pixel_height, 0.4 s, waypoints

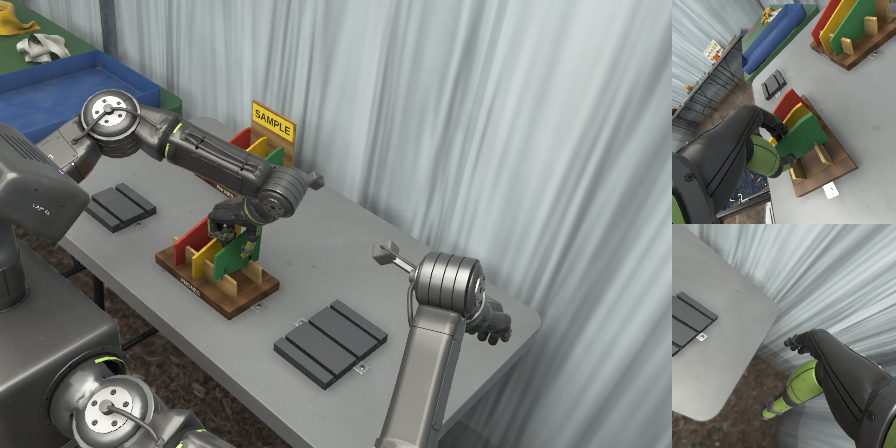R 239 702 677, 0 100 0, 66 0 75, 96, tips 15 -12 123, 21 106 124, 4 106 125, -13 107 122, -28 104 102. L -95 834 1026, -7 100 1, 72 6 -69, 22, tips 15 -28 124, 23 -65 126, 6 -65 125, -10 -40 64, -22 -40 58. Base. Camera 945, 6 60 80, 99 -11 0

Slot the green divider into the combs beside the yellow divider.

R453349243 L227248112496501500501t500501500i500500500m500500500r500500502l501500501 B500500500
